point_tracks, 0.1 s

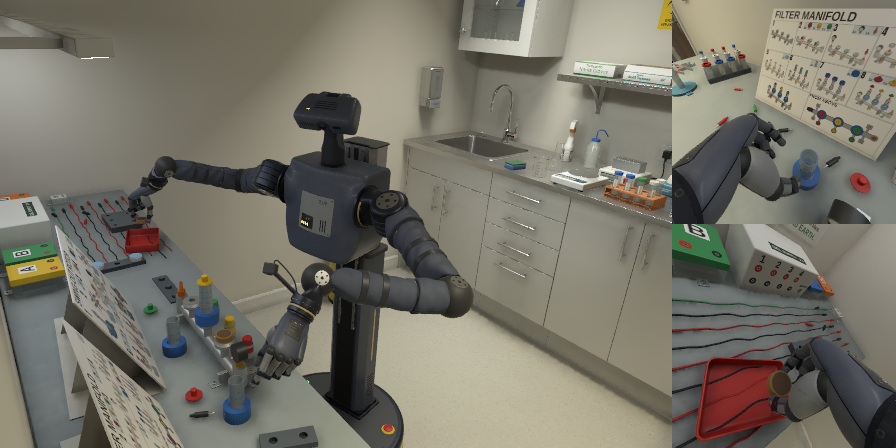R -682 -19 1850, -4 93 38, -97 -13 22, 21, tips 15 21 124, 15 69 125, 6 45 63, -10 42 56, -22 42 51. L -160 296 1060, -58 76 30, -1 -37 93, 32, tips 15 -15 124, 15 -79 126, 7 -43 74, -10 -40 66, -21 -39 59. Base. Camera 793, 4 -93 -38
0: (137.1, 185.0, 1.805)
1: (145.8, 218.4, 1.846)
2: (135.4, 216.9, 1.855)
3: (0.015, 0.021, 0.124)
4: (0.015, 0.069, 0.125)
5: (0.006, 0.045, 0.063)
6: (-0.010, 0.042, 0.056)
7: (-0.022, 0.042, 0.051)
10: (288.4, 328.6, 1.025)
11: (256.9, 362.3, 1.084)
12: (253.6, 378.6, 1.037)
13: (0.015, -0.015, 0.124)
14: (0.015, -0.079, 0.126)
15: (0.007, -0.043, 0.074)
16: (-0.010, -0.040, 0.066)
17: (-0.021, -0.039, 0.059)
base: (0.000, 0.000, 0.000)

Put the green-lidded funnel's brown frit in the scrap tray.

0: (137.4, 186.8, 1.808)
1: (144.0, 219.8, 1.851)
2: (137.5, 218.8, 1.856)
3: (0.016, 0.034, 0.122)
4: (0.017, 0.058, 0.123)
7: (-0.021, 0.041, 0.052)
10: (288.5, 329.1, 1.024)
11: (256.9, 362.8, 1.084)
12: (253.7, 379.1, 1.036)
